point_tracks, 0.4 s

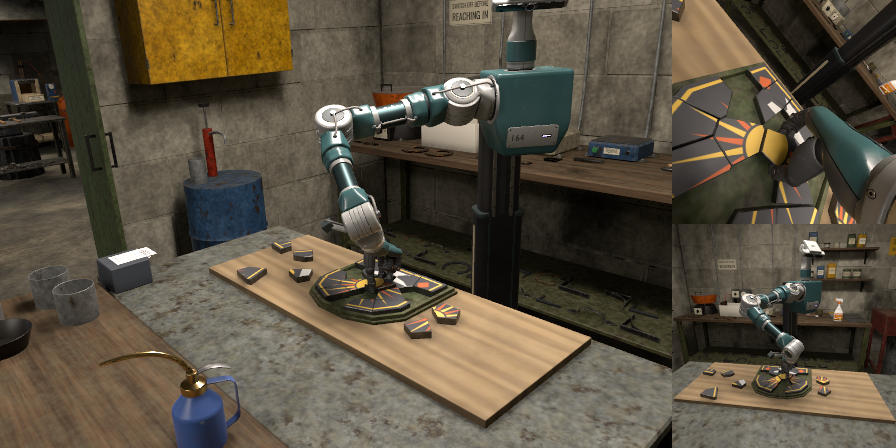R 108 146 1370, 6 95 31, 51 -30 81, 48, tips 16 14 125, 24 75 126, 7 79 125, -10 43 56, -22 42 51. Base. Camera 636, -6 -95 -32
0: (376.4, 236.5, 1.333)
1: (372.2, 287.2, 1.343)
2: (384.2, 276.6, 1.398)
3: (0.016, 0.014, 0.125)
4: (0.024, 0.075, 0.126)
5: (0.007, 0.079, 0.125)
6: (-0.010, 0.043, 0.056)
7: (-0.022, 0.042, 0.051)
base: (0.000, 0.000, 0.000)

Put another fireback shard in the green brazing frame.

0: (376.3, 239.3, 1.335)
1: (373.4, 288.8, 1.351)
2: (382.8, 280.5, 1.394)
3: (0.019, 0.052, 0.114)
4: (0.022, 0.054, 0.121)
5: (0.006, 0.059, 0.119)
6: (-0.010, 0.044, 0.055)
7: (-0.021, 0.041, 0.051)
